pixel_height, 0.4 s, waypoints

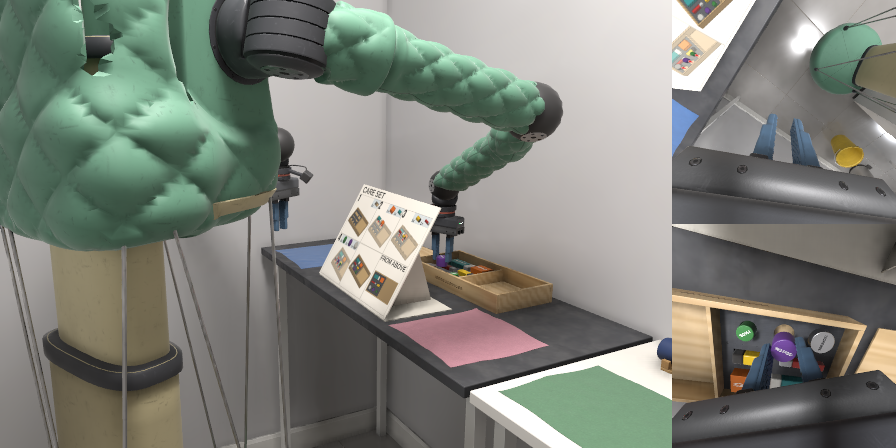R 301 465 1669, -1 100 0, -75 -1 66, 31. L -150 338 1530, 0 100 0, -62 0 -78, 20. Base. Camera 537, 0 21 98, 100 1 0

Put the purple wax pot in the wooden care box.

R441259062500500500469 L278224200 B500500500
